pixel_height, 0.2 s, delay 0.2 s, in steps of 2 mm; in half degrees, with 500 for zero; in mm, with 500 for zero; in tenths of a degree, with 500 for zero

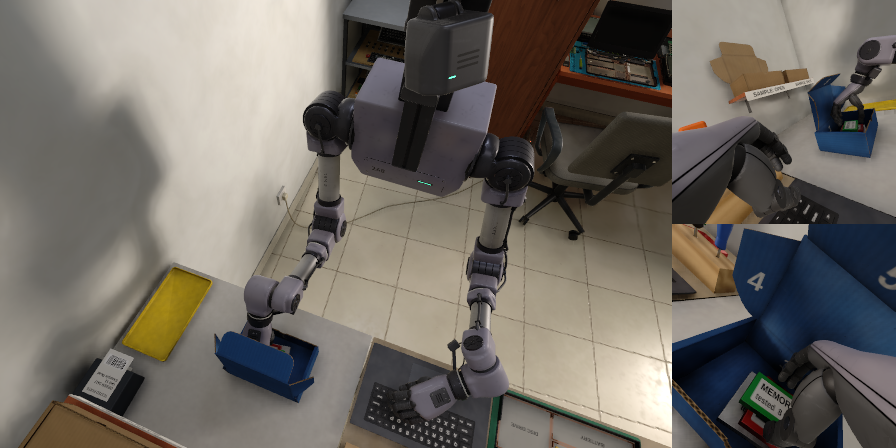R -178 1042 241, 0 100 0, -19 0 -98, 52, tips 15 13 124, 24 80 125, 5 80 125, -14 81 122, -35 81 109. L 167 977 135, -54 84 10, 75 42 51, 29, tips 15 -25 125, 22 -69 126, 5 -69 126, -13 -69 122, -33 -70 109. Base. Camera 1921, 1 84 54, 100 -1 0

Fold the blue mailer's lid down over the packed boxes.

R266339464500500500499t500500500i500500500m500500500r501499500l500500500 L397392472500500500499t500499500i500501499m500500500r500500500l500500500 B500500500
